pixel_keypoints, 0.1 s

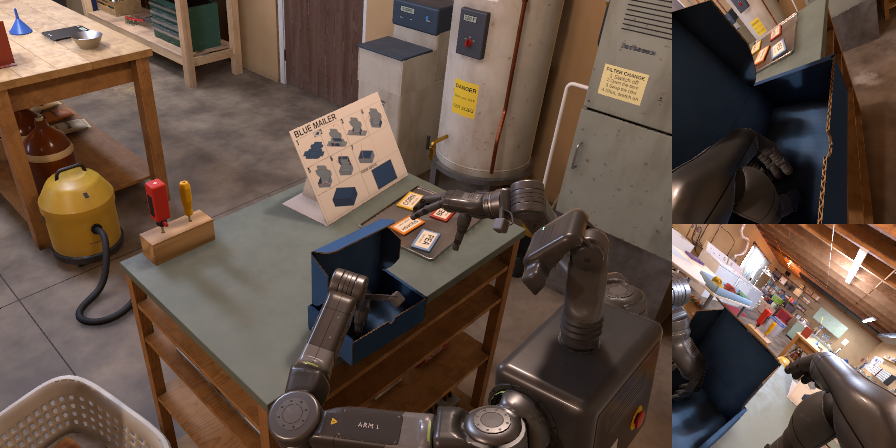R 230 14 1393, -42 62 66, -79 -61 7, 96, tips 15 -12 123, 21 106 124, 4 107 125, -12 107 121, -27 101 104. L 56 243 1434, -2 84 54, -20 52 -83, 20, tips 16 -29 124, 20 -63 125, 4 -66 125, -13 -67 122, -28 -69 109. Base. Camera 1874, 2 -83 -55

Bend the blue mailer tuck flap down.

R635446521635521514594487522t501500500i500500500m500499500r500500500l499502499 L526587497522657494525638499t499501500i501498500m500500500l500500500 B500500500
